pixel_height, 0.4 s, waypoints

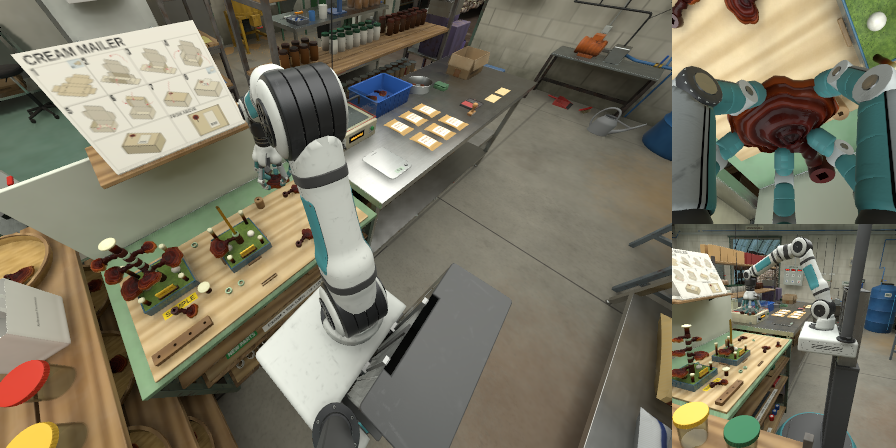R -217 567 611, 2 100 -2, -73 3 68, 47, tips 0 -36 145, 44 -12 147, 16 24 144, -17 24 144, -43 -12 146. Base. Camera 856, 0 81 58, 100 0 0

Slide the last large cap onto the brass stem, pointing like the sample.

R261179307500438500486t500508497i483502496m498495498r503495497l515503496 B500500500
